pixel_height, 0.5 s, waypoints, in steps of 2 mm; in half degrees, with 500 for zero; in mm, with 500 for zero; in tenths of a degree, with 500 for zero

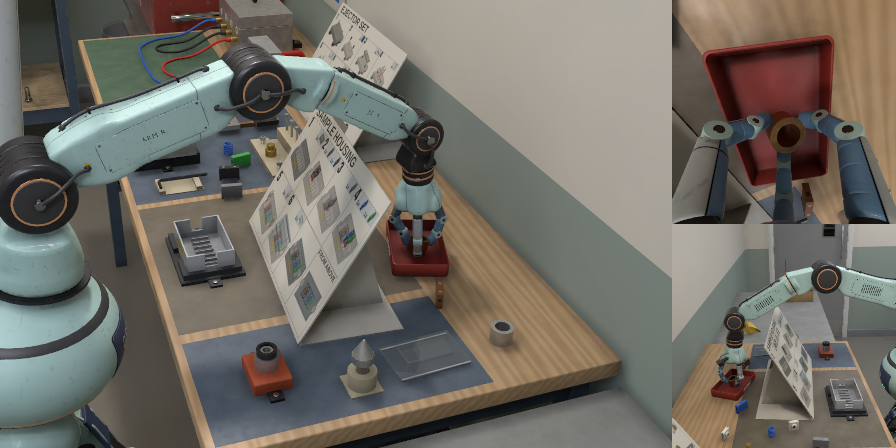R 194 906 1435, 9 100 4, 81 -5 -58, 35, tips 0 -25 147, 23 13 147, -22 12 146. Base. Camera 1784, 2 52 86, 100 -3 0

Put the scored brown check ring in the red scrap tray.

R417242439499500500519t500489500i508504500m492505500 B500500500
